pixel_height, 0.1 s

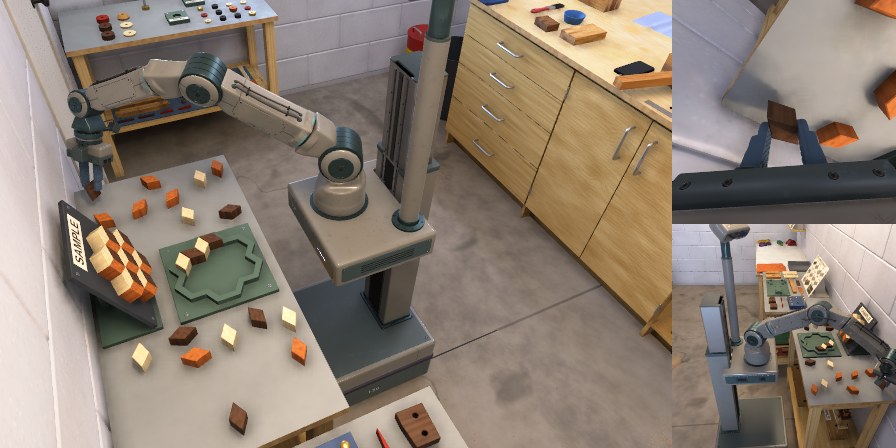R -650 933 1069, -12 93 -34, 93 0 -36, 30. Base. Camera 993, 1 71 70, 100 -2 0

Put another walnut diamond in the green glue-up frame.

R099181081501518500490 B500500500
